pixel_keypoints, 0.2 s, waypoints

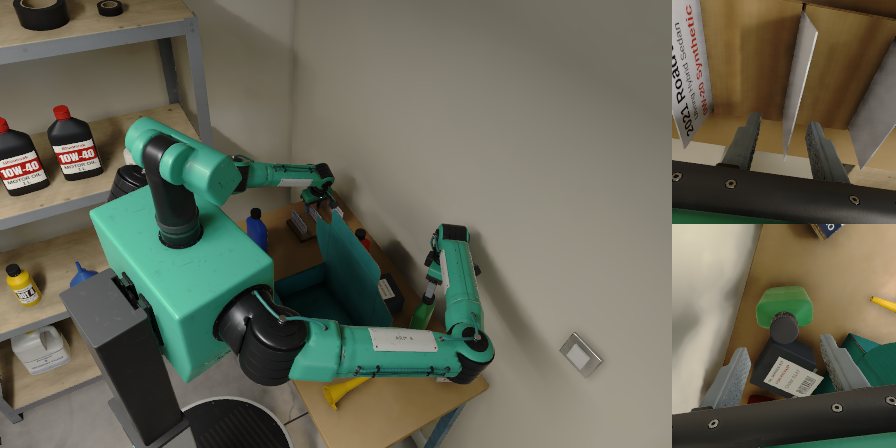R 290 178 1458, -8 68 73, -49 61 -62, 68. L -91 -61 1914, -21 52 83, -86 31 -41, 44. Base. Camera 1406, 8 -69 -72

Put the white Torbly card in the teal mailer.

R606550500 L481448500469479500483471500 B500500500
